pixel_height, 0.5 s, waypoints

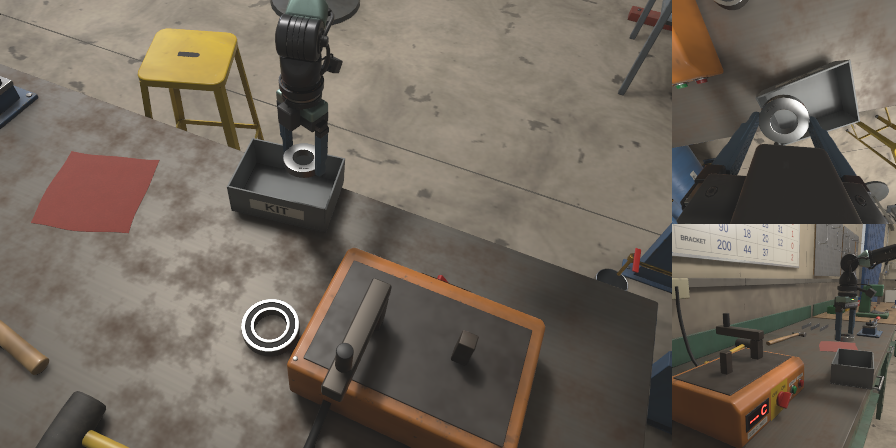R -37 700 671, 0 100 0, -74 0 67, 69. Camera 867, 2 80 60, 100 -3 0

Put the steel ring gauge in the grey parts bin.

R285154116500497500490
